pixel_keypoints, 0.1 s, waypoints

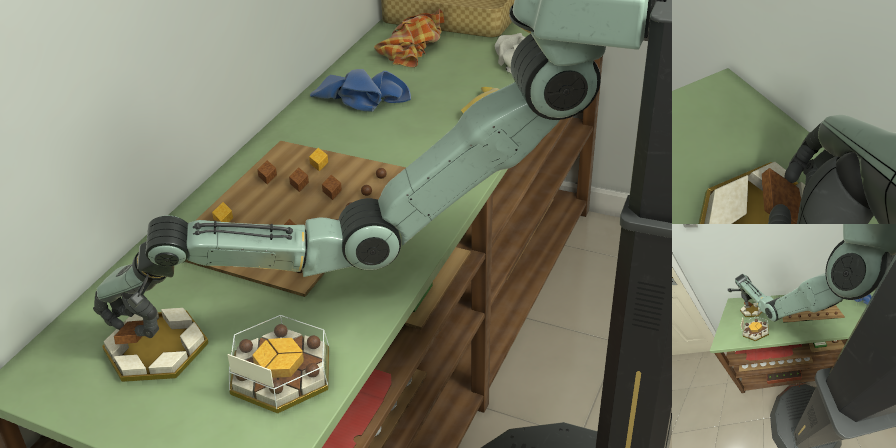R -382 200 1764, 9 81 58, -89 -20 41, 16, tips 22 32 129, 23 80 130, 8 54 78, -13 51 69. Base. Camera 1996, -8 -81 -58

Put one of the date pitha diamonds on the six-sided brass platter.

R280590497298666499290661495t500503499i500498499m500499500r500499500 B500500500
